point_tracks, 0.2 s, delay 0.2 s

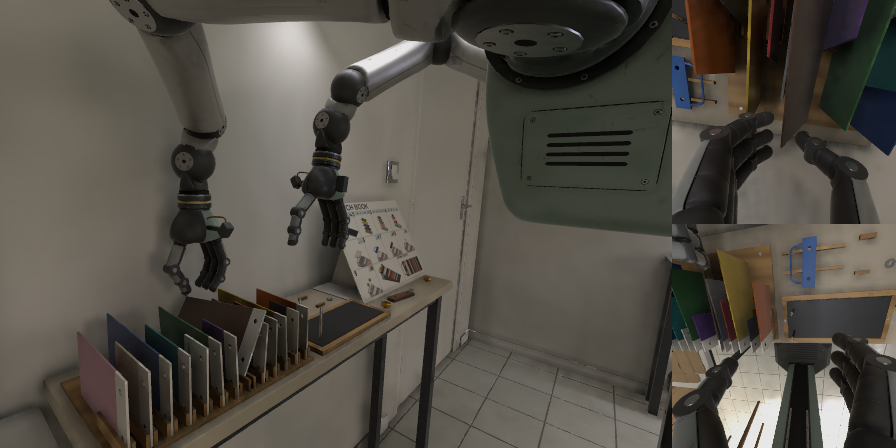R -43 31 684, -14 99 0, 60 9 80, 108, tips 0 -63 145, 23 62 147, 0 62 147, -23 62 147. L -272 116 651, -4 99 15, -57 10 -82, 24, tips 0 22 145, 23 -20 146, 0 -20 146, -23 -20 147. Base. Camera 1166, 5 -99 -14
0: (322.7, 180.0, 0.684)
1: (292.5, 236.3, 0.633)
2: (332.9, 239.4, 0.735)
3: (0.000, -0.063, 0.145)
4: (0.023, 0.062, 0.147)
5: (0.000, 0.062, 0.147)
6: (-0.023, 0.062, 0.147)
10: (194.1, 221.7, 0.634)
11: (185.0, 285.4, 0.633)
12: (205.6, 279.8, 0.669)
13: (0.000, 0.022, 0.145)
14: (0.023, -0.020, 0.146)
15: (0.000, -0.020, 0.146)
16: (-0.023, -0.020, 0.147)
base: (0.000, 0.000, 0.000)

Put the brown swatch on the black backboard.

0: (322.6, 179.9, 0.683)
1: (292.3, 236.2, 0.632)
2: (333.0, 239.4, 0.734)
3: (0.000, -0.064, 0.144)
4: (0.023, 0.062, 0.146)
5: (0.000, 0.062, 0.146)
6: (-0.023, 0.062, 0.146)
10: (193.7, 222.7, 0.634)
11: (184.6, 286.3, 0.633)
12: (205.2, 280.8, 0.669)
15: (0.000, -0.020, 0.147)
